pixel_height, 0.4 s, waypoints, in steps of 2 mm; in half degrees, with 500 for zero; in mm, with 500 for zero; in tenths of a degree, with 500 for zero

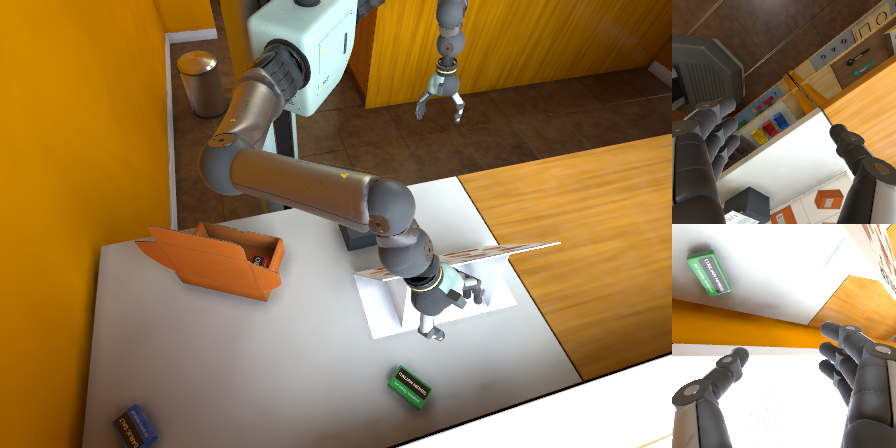R 242 639 245, 54 84 -7, 59 -32 74, 75, tips 0 -47 145, 23 46 147, 0 46 147, -23 46 147. L 368 762 970, 12 99 -8, 90 -14 -42, 99, tips 0 59 145, 23 -58 147, 0 -57 147, -23 -57 147. Base. Camera 1713, 3 82 57, 100 -4 0

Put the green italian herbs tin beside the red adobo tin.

R423365474497498520501t500499500i500500500m500500500r500500500 L438114476500500500501i500499500m500500500r500500500 B500500500
